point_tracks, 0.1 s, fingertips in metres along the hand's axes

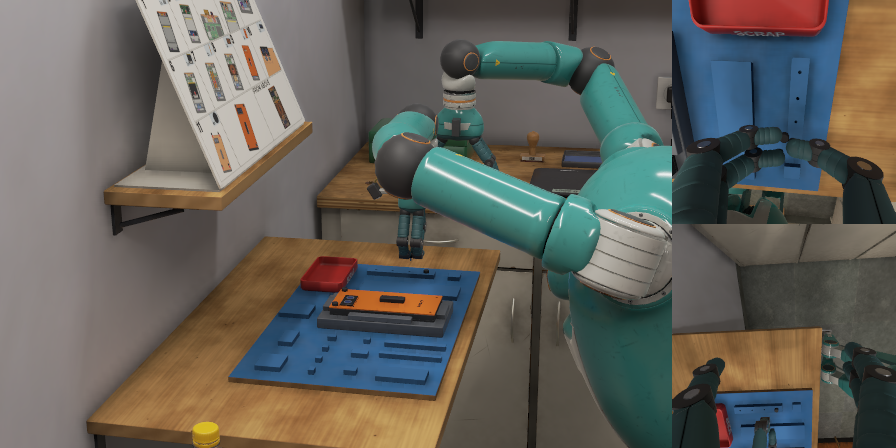R 229 -76 2102, 2 95 31, 97 6 -24, 126, tips 0 -75 146, 12 74 147, -12 74 147. L 136 58 1955, 0 97 25, 25 -24 94, 2, tips 0 11 129, 12 -10 131, -12 -6 129. Base. Camera 1602, -2 -95 -30
0: (458.1, 119.9, 2.064)
1: (418.6, 180.5, 2.119)
2: (496.2, 184.4, 2.085)
3 thumb: (0.000, -0.075, 0.146)
4 index: (0.012, 0.074, 0.147)
5 middle: (-0.012, 0.074, 0.147)
10: (414.5, 189.3, 1.925)
11: (414.3, 254.6, 1.965)
12: (412.0, 258.0, 1.945)
13 thumb: (0.000, 0.011, 0.129)
14 index: (0.012, -0.010, 0.131)
15 middle: (-0.012, -0.006, 0.129)
base: (0.000, 0.000, 0.000)

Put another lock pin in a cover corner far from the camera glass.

0: (458.1, 119.9, 2.064)
1: (418.6, 180.5, 2.119)
2: (496.2, 184.5, 2.084)
10: (417.4, 184.8, 1.878)
11: (417.2, 252.0, 1.918)
12: (415.1, 255.2, 1.899)
13 thumb: (0.000, 0.008, 0.128)
14 index: (0.012, -0.007, 0.129)
